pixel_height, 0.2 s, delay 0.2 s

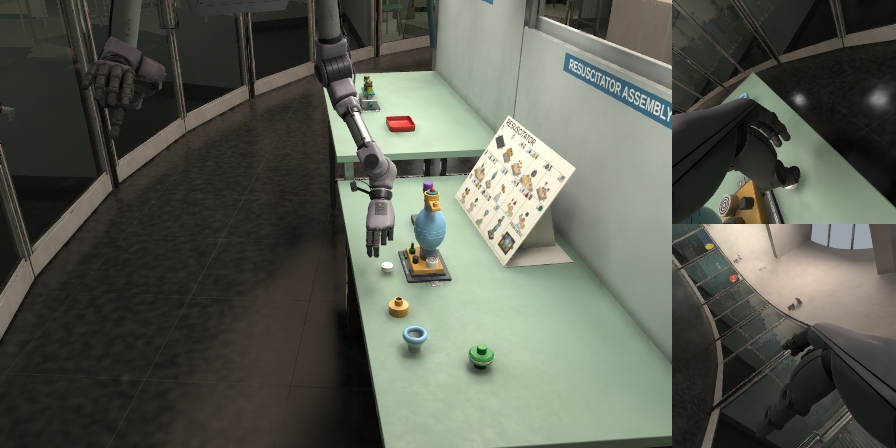R -398 306 1039, -1 66 -76, 39 -69 -61, 96, tips 15 -12 123, 26 105 124, 5 106 125, -16 106 122, -40 102 103. L 89 834 1486, 0 100 0, 12 0 99, 39, tips 15 -20 124, 23 -74 125, 5 -74 125, -11 -40 66, -27 -38 59. Base. Camera 916, -1 45 89, 100 2 0

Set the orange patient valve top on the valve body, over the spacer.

R115116610500500500500t500500500 L374247084500500500501t500500500i500500500m500499500r500500500l499500500 B556537411
